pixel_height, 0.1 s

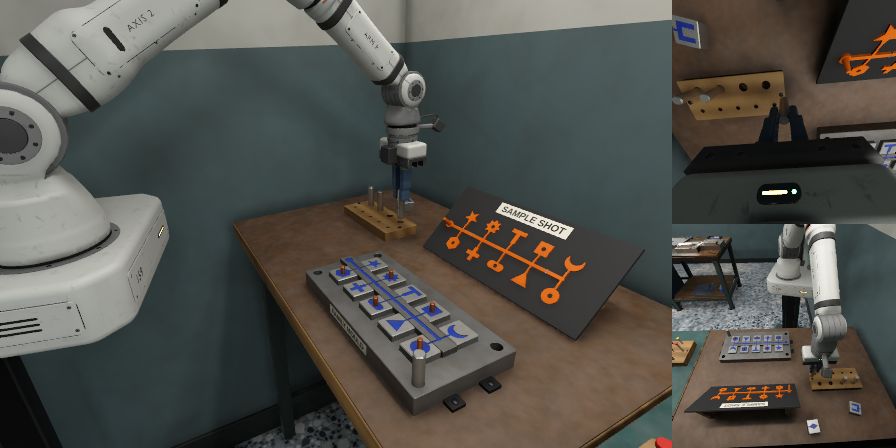R 136 290 828, 1 100 1, 44 0 -90, 15. Base. Camera 400, -2 40 92, 100 4 0

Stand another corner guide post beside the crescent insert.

R409201111500500500485 B500500500
